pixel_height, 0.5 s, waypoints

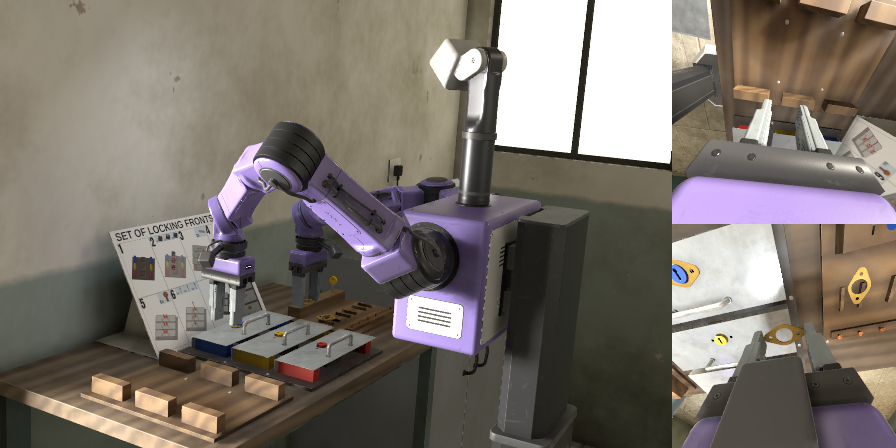R -38 575 2013, 0 100 0, 54 0 84, 56. L -185 510 1627, 0 100 0, -85 0 52, 36. Base. Camera 667, 1 19 98, 100 -6 0

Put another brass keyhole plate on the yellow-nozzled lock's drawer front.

R280318071499498500490 L226315158499499500500 B500500500
